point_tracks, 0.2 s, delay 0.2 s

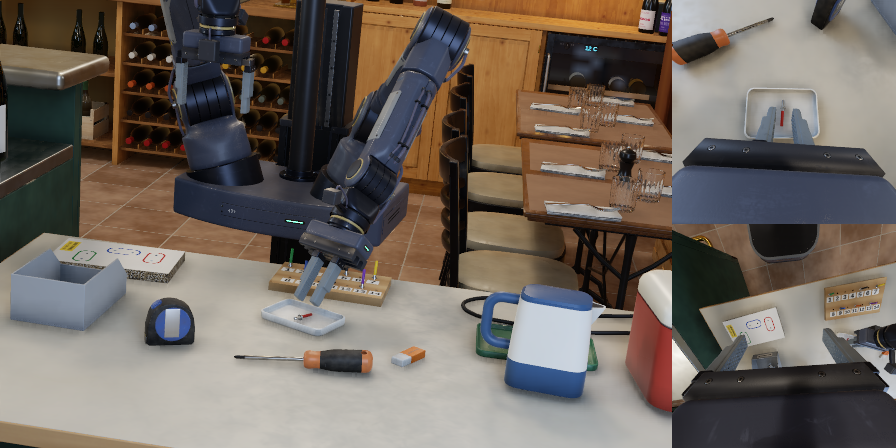R -218 -217 1989, -9 95 28, 96 16 -24, 110. L -43 116 1830, -46 84 -28, -79 -24 56, 22. Camera 1474, 9 -96 -28
0: (216.2, 32.9, 1.955)
1: (178.5, 95.7, 2.005)
2: (246.6, 105.6, 1.974)
10: (342.0, 231.9, 1.863)
11: (298.4, 290.4, 1.841)
12: (318.5, 297.6, 1.818)

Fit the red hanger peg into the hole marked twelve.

0: (216.3, 32.9, 1.955)
1: (178.5, 95.8, 2.005)
2: (246.6, 105.7, 1.973)
10: (341.2, 242.3, 1.868)
11: (297.9, 300.9, 1.846)
12: (318.1, 308.2, 1.822)
